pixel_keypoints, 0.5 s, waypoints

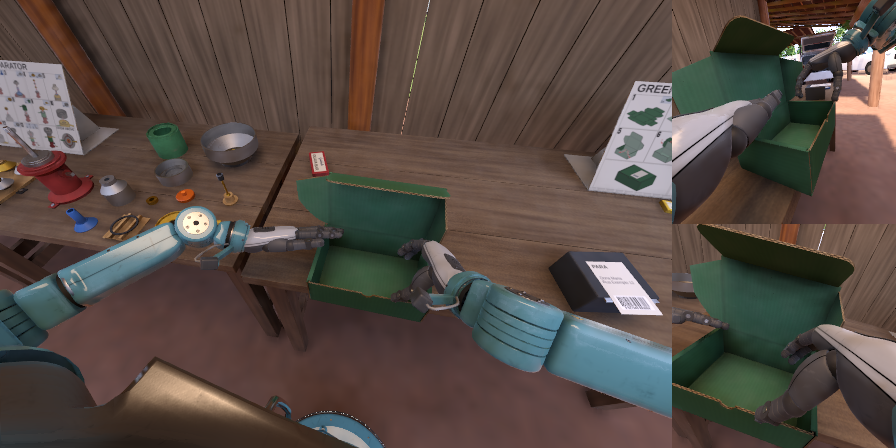R 123 93 488, -44 38 81, 31 -78 54, 78, tips 15 0 125, 21 93 125, 4 93 125. L -61 96 539, 55 77 33, -78 61 -11, 30, tips 56 -104 74, 27 -144 97, 4 -153 102. Base. Head 20 50. Camera 1334, 0 -64 -76

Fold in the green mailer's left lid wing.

R558502677553584636544530633t500500500i500500500m500500500 L380491516430548439442514493t500500500i500501500m500499499 B500500500
